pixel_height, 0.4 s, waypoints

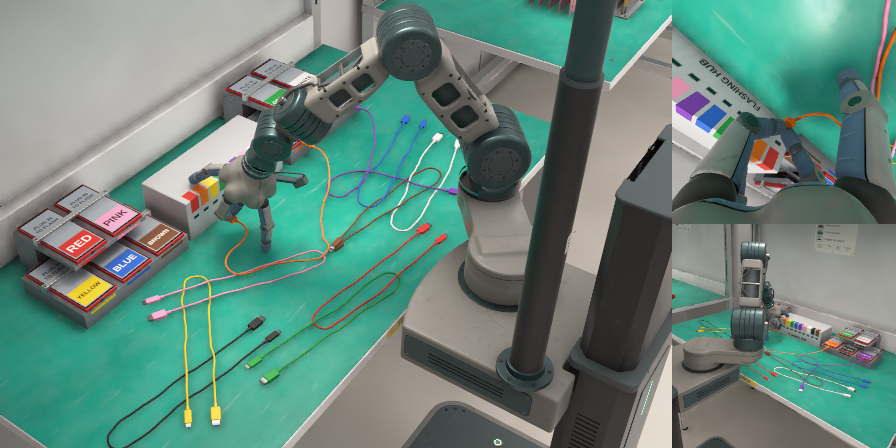R -208 1131 1381, -39 88 27, -57 0 -82, 0, tips 0 -9 156, 96 0 156, 0 7 156, -96 0 156. Base. Camera 1201, 0 64 77, 100 0 0

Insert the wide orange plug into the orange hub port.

R217206068497498503500t500513492i500500500m500480486r501500500 B500500500
